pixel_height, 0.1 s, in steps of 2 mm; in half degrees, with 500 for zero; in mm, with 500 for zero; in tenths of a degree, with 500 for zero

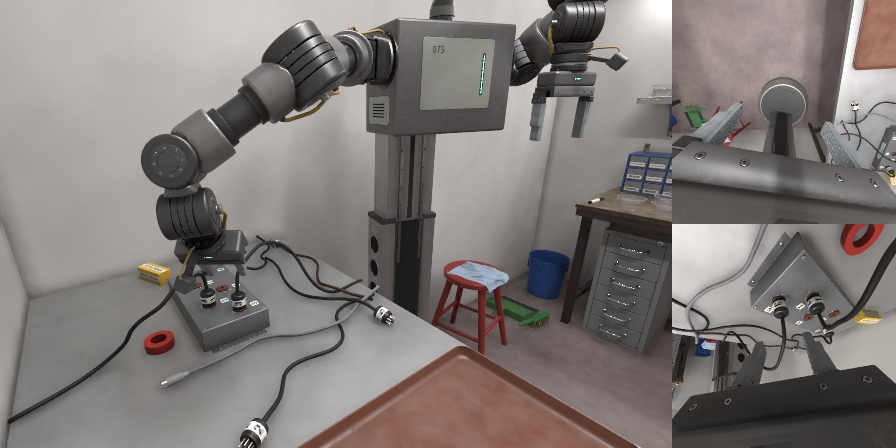R -225 311 648, -1 76 65, -100 -1 0, 52. L 469 74 785, 0 100 0, -94 0 -34, 110. Base. Camera 1283, -1 32 95, 100 2 0

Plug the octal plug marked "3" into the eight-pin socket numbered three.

R223247509501500500500 L556132605500500500500
